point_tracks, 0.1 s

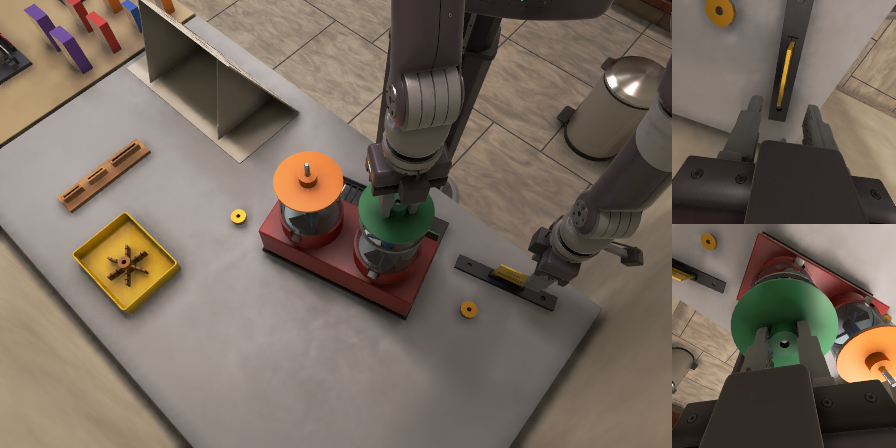R 89 -30 659, 0 45 89, -99 15 -7, 29. L 356 84 810, -1 43 90, 45 -80 39, 44. Base. Camera 1667, 0 -43 -90
0: (408.7, 153.6, 0.552)
1: (413.4, 199.8, 0.661)
2: (380.4, 204.9, 0.657)
10: (568.5, 243.6, 0.701)
11: (542.0, 255.2, 0.822)
12: (531.7, 285.9, 0.797)
base: (0.000, 0.000, 0.000)

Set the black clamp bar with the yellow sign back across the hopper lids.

0: (408.6, 153.2, 0.552)
1: (409.8, 200.0, 0.661)
2: (383.7, 204.0, 0.658)
10: (560.5, 244.8, 0.714)
11: (535.5, 256.0, 0.834)
12: (525.2, 286.3, 0.809)
